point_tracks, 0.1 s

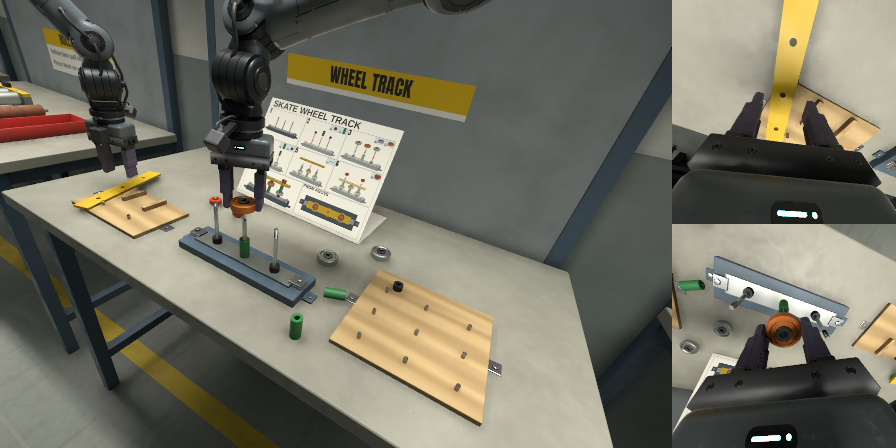R -170 -43 562, -14 86 49, -99 -11 -9, 46. L -565 -143 797, -14 86 49, 97 22 -9, 56. Base. Camera 1255, 14 -86 -49
0: (242.2, 134.9, 0.503)
1: (261.0, 202.0, 0.565)
2: (224.6, 197.9, 0.559)
10: (108.9, 121.5, 0.738)
11: (132.3, 171.2, 0.794)
12: (106.1, 165.5, 0.801)
base: (0.000, 0.000, 0.000)

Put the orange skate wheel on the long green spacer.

0: (242.3, 138.5, 0.506)
1: (258.3, 204.6, 0.568)
2: (227.4, 201.1, 0.563)
10: (108.8, 121.5, 0.738)
11: (132.2, 171.3, 0.794)
12: (106.0, 165.5, 0.801)
